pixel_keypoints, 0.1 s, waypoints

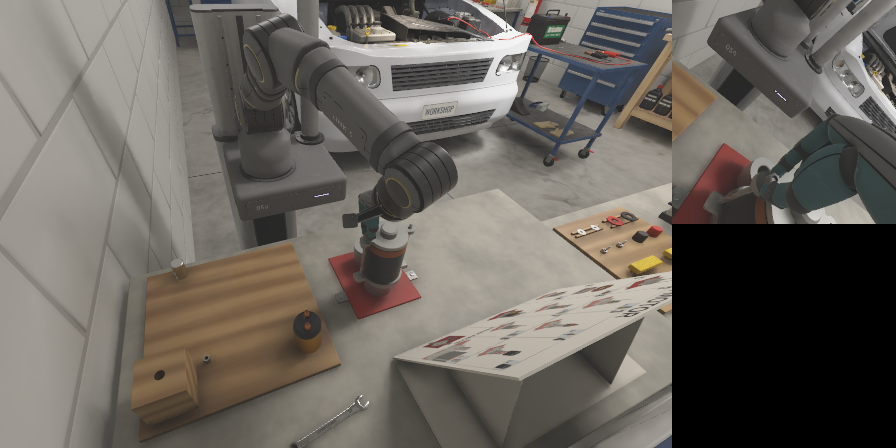R 56 18 557, -4 74 67, -20 -66 72, 1, tips 13 29 105, 13 49 106, 5 36 63. Base. Camera 1379, 4 -74 -67

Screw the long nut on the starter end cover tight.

R538429500530517503530509496t501508497i502491497m500501498 B500500500
